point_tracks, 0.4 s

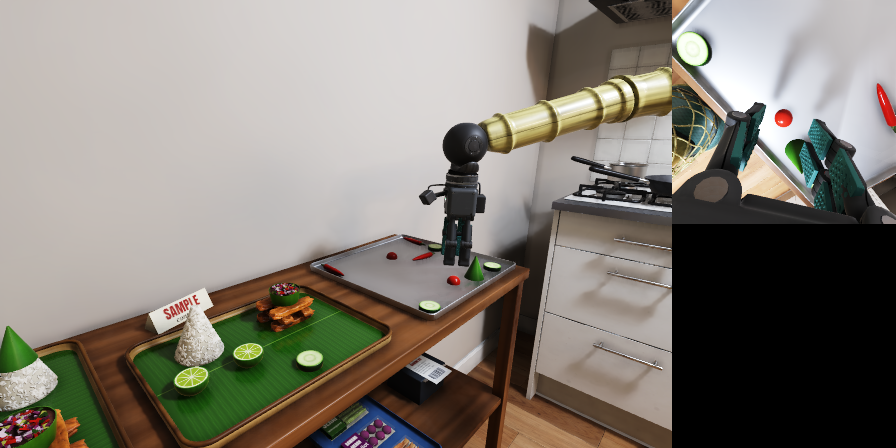R 259 63 809, 0 96 26, 19 -26 95, 53. Camera 1195, 0 -97 -26
0: (458.9, 197.6, 0.777)
1: (456.0, 257.6, 0.774)
2: (452.2, 246.4, 0.844)

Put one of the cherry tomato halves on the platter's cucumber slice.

0: (456.5, 214.8, 0.788)
1: (453.4, 272.7, 0.792)
2: (450.3, 262.9, 0.846)
